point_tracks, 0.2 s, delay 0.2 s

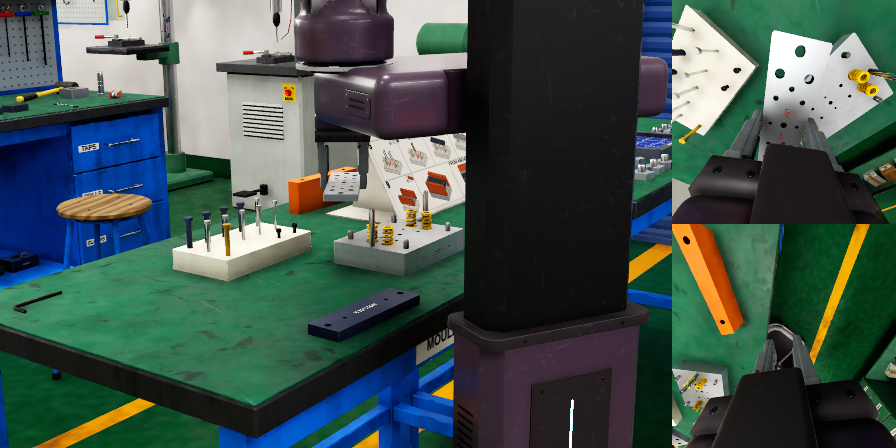R 496 -152 1814, 1 97 25, 96 5 -26, 26. L 14 -76 1707, 1 97 24, 100 0 -7, 58. Base. Camera 487, -2 -97 -25
0: (602.8, 77.8, 1.784)
1: (586.7, 141.7, 1.820)
2: (611.9, 142.4, 1.808)
10: (341.9, 112.4, 1.678)
11: (364.8, 180.2, 1.705)
12: (320.8, 180.2, 1.710)
base: (0.000, 0.000, 0.000)

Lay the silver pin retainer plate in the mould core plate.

0: (603.0, 77.9, 1.784)
1: (586.9, 141.8, 1.821)
2: (612.1, 142.6, 1.809)
10: (393.0, 114.0, 1.681)
11: (410.0, 183.4, 1.693)
12: (376.5, 179.9, 1.728)
